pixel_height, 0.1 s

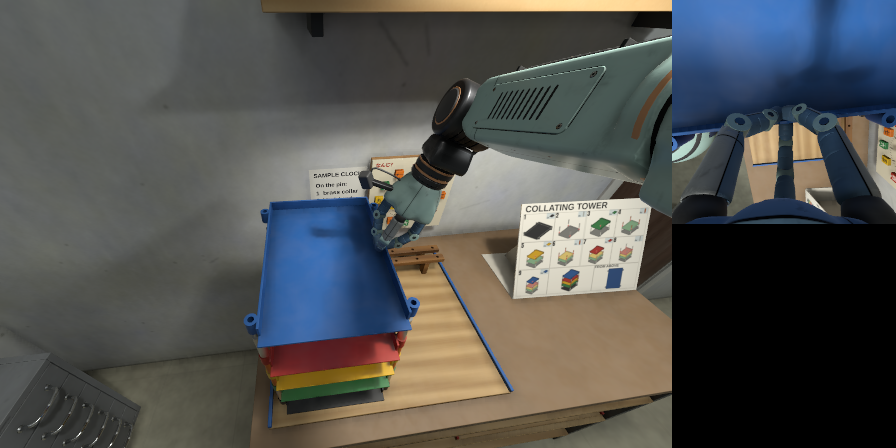R 89 348 351, -36 93 -1, 46 19 87, 0, tips 0 -8 146, 6 0 145, -7 7 144. Base. Head -8 40. Camera 710, 0 65 76, 100 0 0

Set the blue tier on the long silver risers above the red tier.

R382243358500500501538t500530477i466484465m531479471 B500500500
